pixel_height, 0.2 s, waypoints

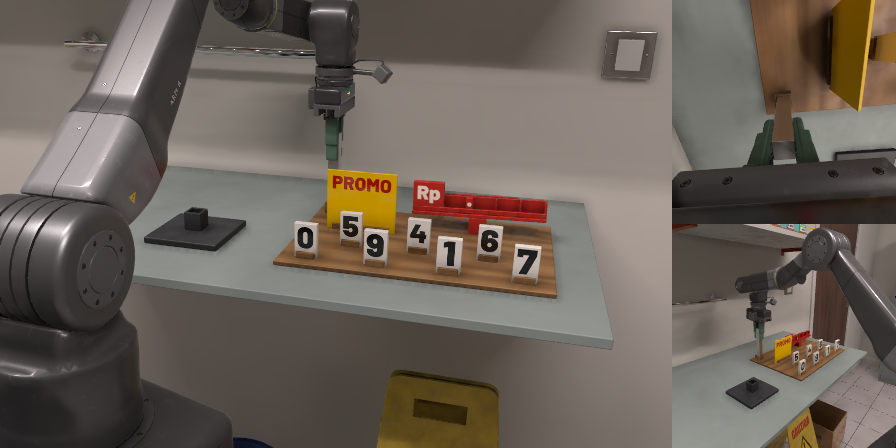R 1 296 1212, 0 100 0, -26 0 -97, 19. Camera 419, 1 34 94, 100 -2 0

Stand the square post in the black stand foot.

R333148127500500500481
